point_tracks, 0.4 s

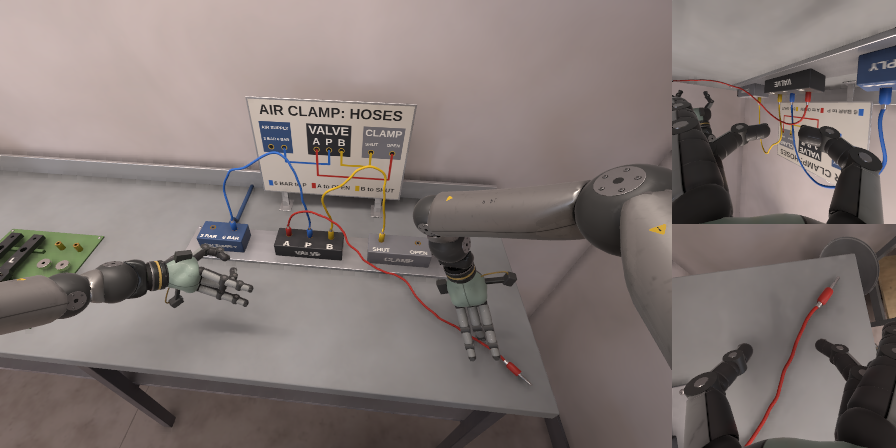R 326 212 746, 46 75 47, -22 61 -76, 73, tips 0 -46 145, 23 103 129, 0 45 146, -23 101 130. L -243 93 769, 74 -6 67, -57 -59 57, 29, tips 0 24 129, 23 -101 131, 0 -22 130, -23 -102 129. Base. Camera 742, 0 -70 -71
0: (464.1, 280.9, 0.690)
1: (476.5, 300.1, 0.782)
2: (480.9, 334.1, 0.711)
3: (0.000, -0.046, 0.145)
4: (0.023, 0.103, 0.129)
5: (0.000, 0.045, 0.146)
6: (-0.023, 0.101, 0.130)
10: (177.1, 271.2, 0.689)
11: (227.5, 256.0, 0.783)
12: (235.6, 269.9, 0.755)
13: (0.000, 0.024, 0.129)
14: (0.023, -0.101, 0.131)
15: (0.000, -0.022, 0.130)
16: (-0.023, -0.102, 0.129)
base: (0.000, 0.000, 0.000)

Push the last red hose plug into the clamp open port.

0: (466.8, 281.7, 0.686)
1: (479.7, 302.5, 0.775)
2: (482.5, 335.4, 0.707)
3: (0.000, -0.044, 0.143)
4: (0.023, 0.102, 0.130)
5: (0.000, 0.042, 0.144)
6: (-0.023, 0.102, 0.129)
10: (177.2, 271.2, 0.688)
11: (227.5, 256.1, 0.783)
12: (235.6, 269.8, 0.755)
14: (0.023, -0.102, 0.129)
15: (0.000, -0.022, 0.131)
16: (-0.023, -0.102, 0.130)
